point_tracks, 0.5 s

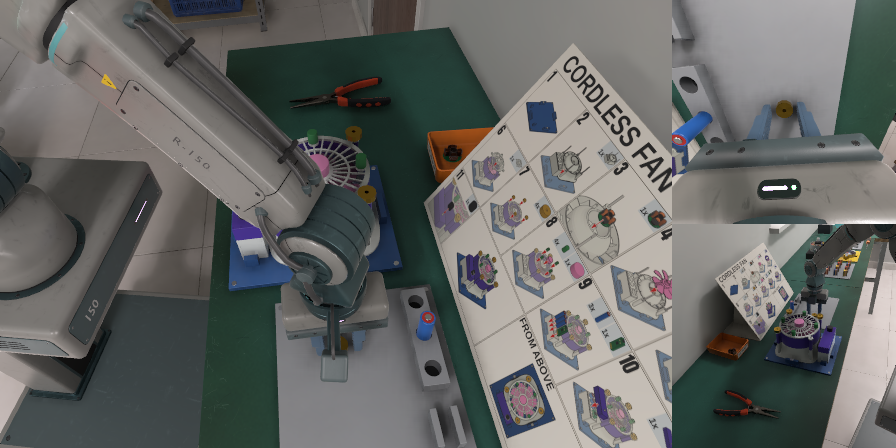R 3 150 553, 5 63 78, -99 12 -4, 36. Camera 542, -5 -62 -78
0: (332.6, 293.6, 0.460)
1: (359.6, 338.3, 0.554)
2: (315.7, 344.2, 0.552)

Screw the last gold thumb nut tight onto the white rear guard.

0: (332.7, 293.8, 0.461)
1: (345.6, 340.4, 0.554)
2: (329.9, 342.5, 0.553)
